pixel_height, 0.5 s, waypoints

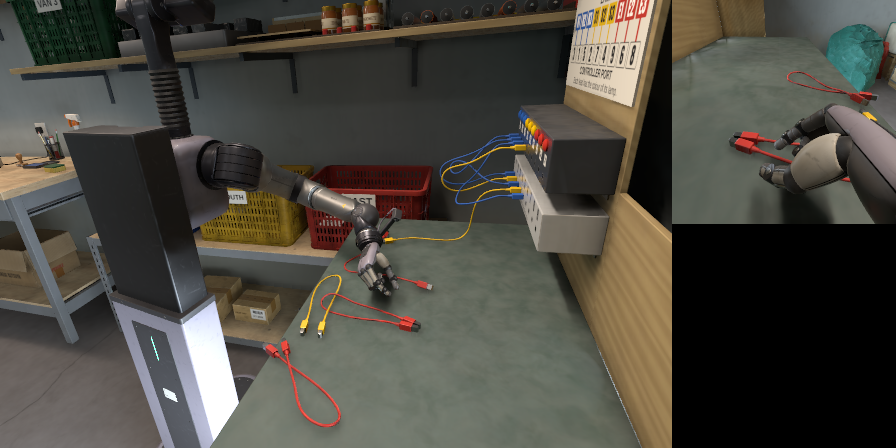R 87 469 731, 55 67 -50, -65 -2 -76, 11, tips 12 23 104, 13 56 106, 6 37 62, -8 34 55. Base. Camera 521, -3 39 92, 100 7 0

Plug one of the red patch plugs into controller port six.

R391287051500500500499t500500500i500500500m500500500r500500500 B482498497
